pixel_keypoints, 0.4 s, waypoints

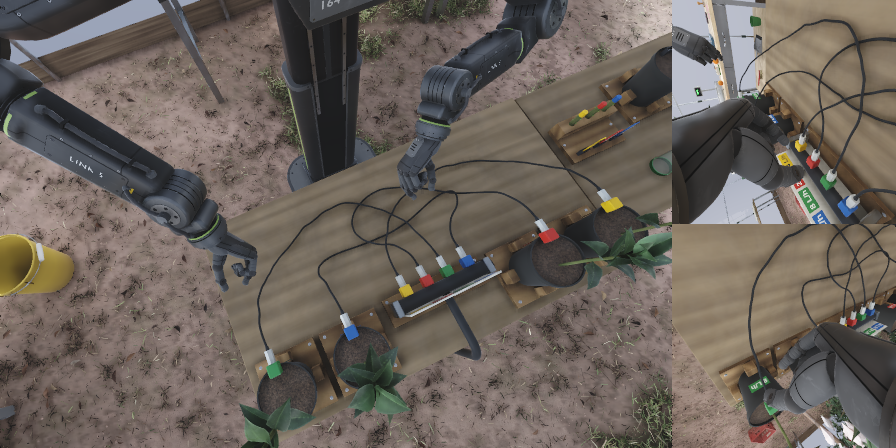R -191 111 591, -9 95 31, 73 -15 67, 16, tips 13 19 105, 13 60 105, 5 36 62, -8 34 55, -18 33 50. L 182 -71 660, 42 76 49, 89 -45 -7, 16, tips 12 -19 104, 12 -60 106, 6 -36 63, -8 -34 56, -18 -33 50. Base. Camera 809, -2 -28 -96

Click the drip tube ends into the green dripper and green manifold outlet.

done
